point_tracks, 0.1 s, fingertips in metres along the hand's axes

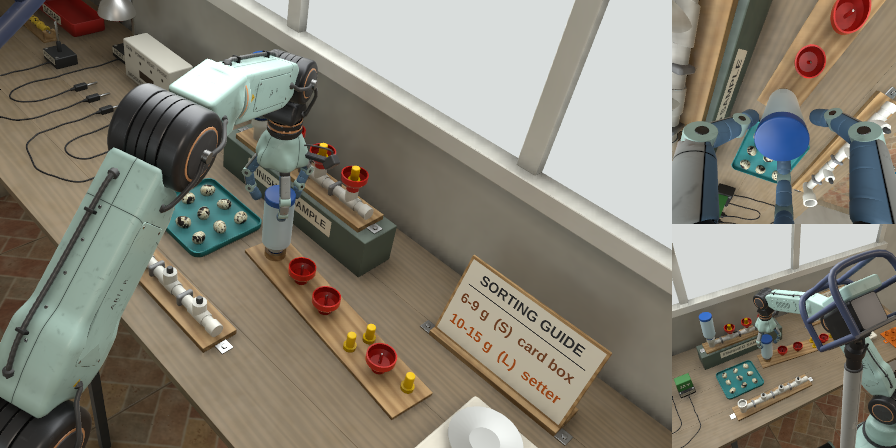R -105 -45 1249, -12 76 64, -74 36 -56, 66, tips 0 -40 147, 36 21 146, -36 21 146. Base. Camera 927, 12 -76 -64
0: (282.1, 144.2, 1.172)
1: (295.6, 190.8, 1.274)
2: (258.4, 206.7, 1.225)
3 thumb: (0.000, -0.040, 0.147)
4 index: (0.036, 0.021, 0.146)
5 middle: (-0.036, 0.021, 0.146)
base: (0.000, 0.000, 0.000)

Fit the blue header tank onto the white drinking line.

0: (282.2, 144.9, 1.173)
1: (293.9, 192.2, 1.272)
2: (260.4, 206.6, 1.229)
3 thumb: (0.000, -0.035, 0.147)
4 index: (0.032, 0.019, 0.146)
5 middle: (-0.032, 0.019, 0.146)
